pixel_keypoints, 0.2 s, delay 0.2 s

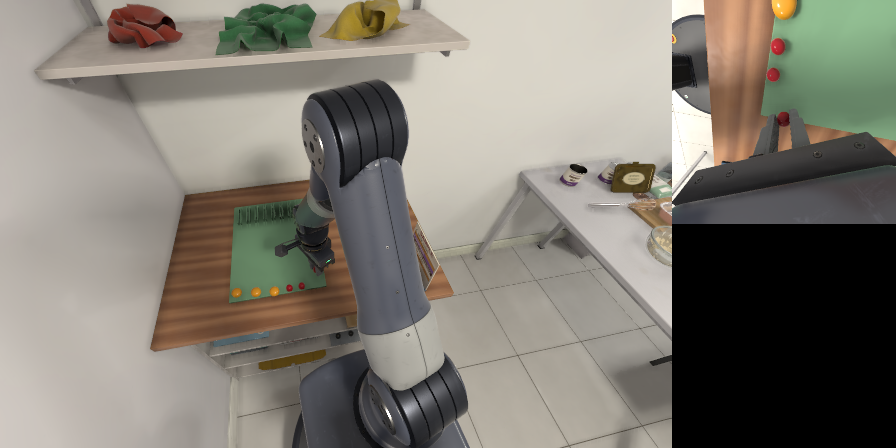R -56 126 795, 0 64 77, -65 -59 49, 18. Base. Head -16 50. Camera 741, 0 -64 -77

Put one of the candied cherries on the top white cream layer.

R503490541506534539499525533 B500500500 E500500
